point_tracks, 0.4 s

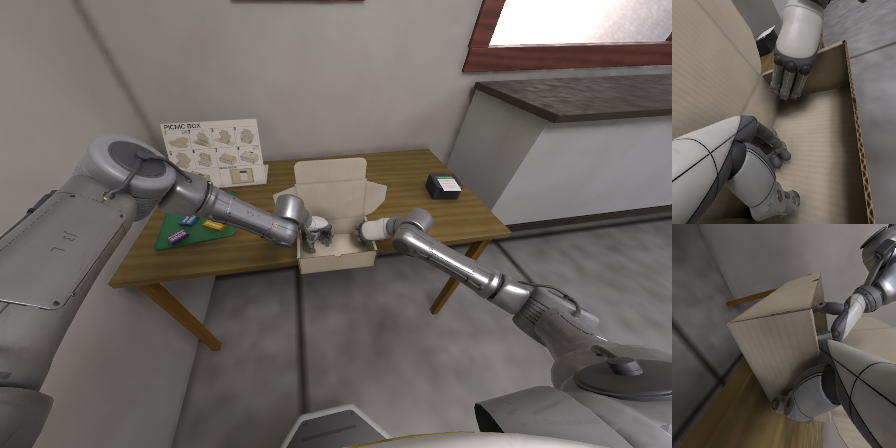R 116 43 843, -4 9 100, -100 6 -5, 4, tips 18 45 134, 24 65 133, 6 66 134, -11 66 131. L -58 80 811, -7 77 64, -70 42 -58, 41, tips 14 -23 134, 25 -81 136, 6 -79 135, -12 -79 131. Base. Head -11 44. Camera 1445, 0 -72 -70
0: (372.6, 233.0, 0.724)
1: (369.1, 234.3, 0.844)
2: (362.8, 234.7, 0.843)
3: (0.018, 0.045, 0.134)
4: (0.024, 0.065, 0.133)
5: (0.006, 0.066, 0.134)
6: (-0.011, 0.066, 0.131)
10: (319.8, 219.5, 0.734)
11: (312.4, 249.3, 0.793)
12: (325.0, 241.3, 0.828)
13: (0.014, -0.023, 0.134)
14: (0.025, -0.081, 0.136)
15: (0.006, -0.079, 0.135)
16: (-0.012, -0.079, 0.131)
base: (0.000, 0.000, 0.000)
head: (-0.187, 0.773)

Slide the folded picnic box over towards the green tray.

0: (373.0, 234.6, 0.726)
1: (368.2, 234.7, 0.846)
2: (363.0, 235.1, 0.845)
3: (0.023, 0.082, 0.114)
4: (0.023, 0.056, 0.129)
5: (0.006, 0.057, 0.130)
6: (-0.011, 0.062, 0.130)
10: (320.2, 217.5, 0.722)
11: (311.8, 248.1, 0.778)
12: (323.9, 240.9, 0.813)
14: (0.026, -0.074, 0.136)
15: (0.006, -0.078, 0.135)
16: (-0.011, -0.080, 0.131)
